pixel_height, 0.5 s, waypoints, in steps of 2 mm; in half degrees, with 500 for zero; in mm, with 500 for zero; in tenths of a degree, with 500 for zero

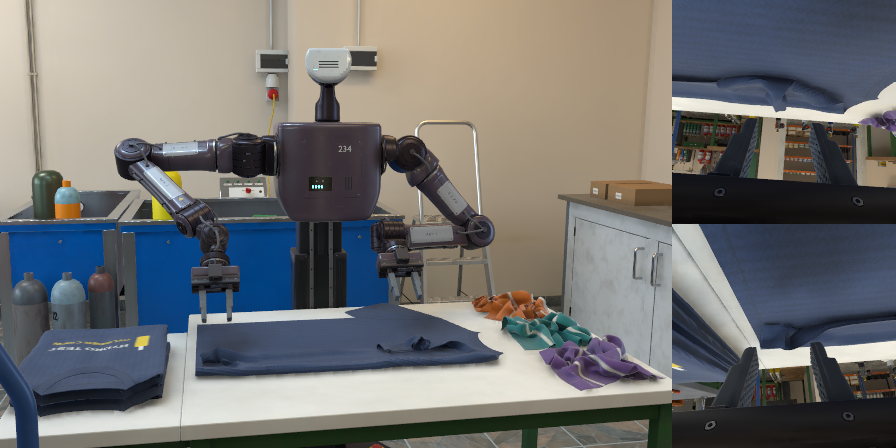R -270 463 1563, 13 71 -69, 98 0 18, 45. L 177 444 1692, 14 59 -79, 98 0 18, 45. Base. Camera 1349, 0 16 99, 100 0 0

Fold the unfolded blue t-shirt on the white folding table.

R216316442500500500500 L422303457544500508500 B500500500
